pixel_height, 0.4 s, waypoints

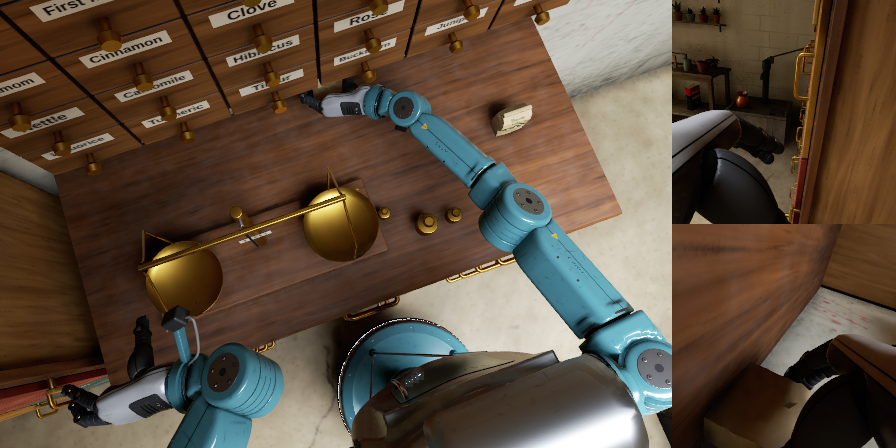R -23 1033 498, -38 46 81, -91 0 -42, 66, tips 15 5 124, 21 85 126, 4 87 125. L -290 689 -48, -59 68 44, 66 10 74, 96, tips 15 12 123, 21 -106 124, 4 -106 125. Camera 1081, 0 98 18, 100 0 0

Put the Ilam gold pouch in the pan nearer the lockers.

R323082046500500500481t500513500i500495500m500496500 L108357392
